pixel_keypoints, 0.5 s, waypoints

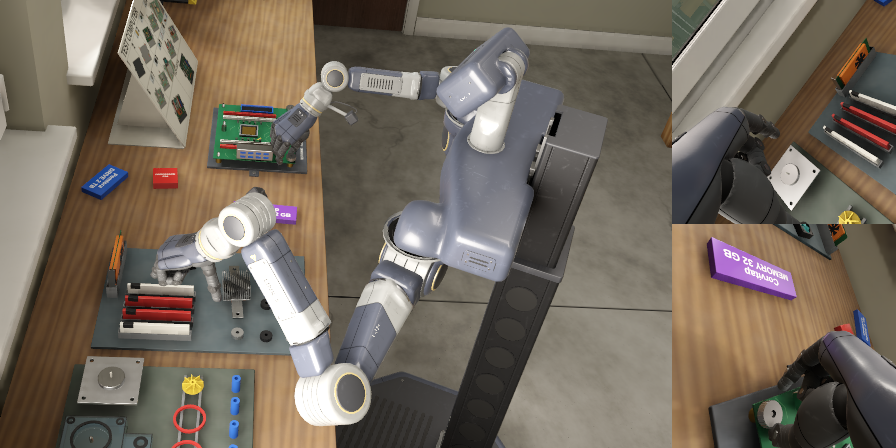R -124 -166 2065, -26 62 74, -67 43 -60, 20, tips 6 20 124, 15 67 125, 6 44 74, -10 40 66, -22 39 59. L -258 103 1422, -12 75 66, 93 31 -19, 72, tips 15 13 123, 15 -106 123, 6 -43 74, -10 -40 66, -21 -39 59. Base. Camera 1293, 11 -74 -66

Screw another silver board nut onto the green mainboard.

R466345504458394502450400505t512509500i500500500m500500500r500500500l501501499 L350512499376602499325575499t500500500i500499500m500500500r500500500l501500499 B500500500
